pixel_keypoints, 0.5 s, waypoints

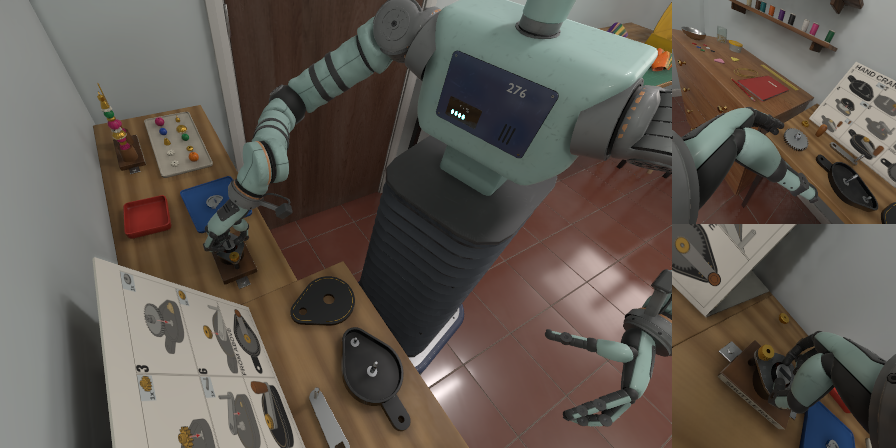R -215 47 675, -7 65 76, -86 34 -38, 10, tips 12 24 91, 15 56 92, 5 37 56. L 307 202 450, -92 15 37, 6 -86 50, 81, tips 13 10 103, 18 -89 104, 3 -89 105. Base. Camera 601, 8 -65 -76

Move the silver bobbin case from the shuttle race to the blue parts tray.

R381468493397526491388531497t506522487i504479487m500501497 L837721500713662500734783500 B500500500
